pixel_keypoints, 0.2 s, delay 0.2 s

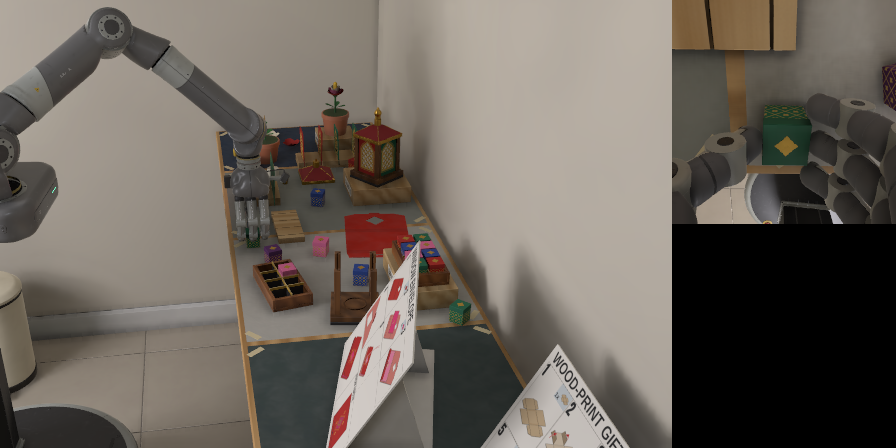R -218 12 2298, 1 91 42, 15 41 -90, 33, tips 0 -28 175, 30 25 177, 0 28 178, -30 25 177. Base. Camera 1087, 0 -89 -45

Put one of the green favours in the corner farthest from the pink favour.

R414430493415490491417499497t500504499i500498500m500494499r500497500
